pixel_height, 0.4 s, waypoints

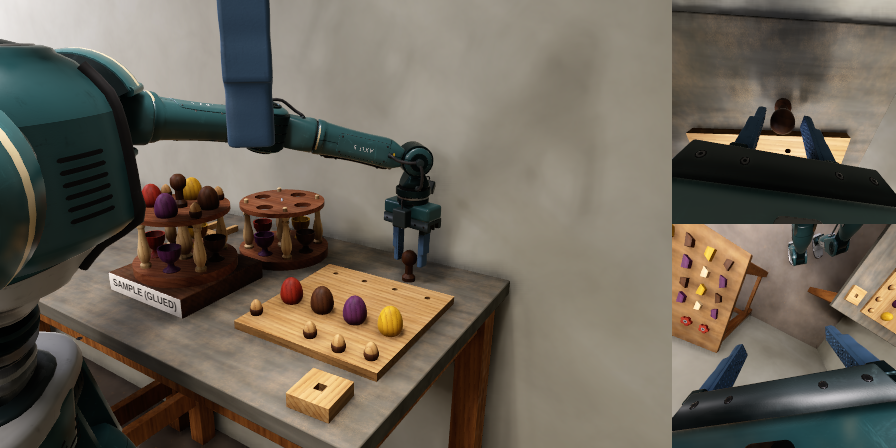R -47 36 308, 0 100 0, -13 0 99, 110. L 152 440 1050, 0 100 0, 71 0 -70, 49. Base. Camera 492, 0 33 94, 100 1 0

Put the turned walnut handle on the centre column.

R251103456 L409260044500500500500
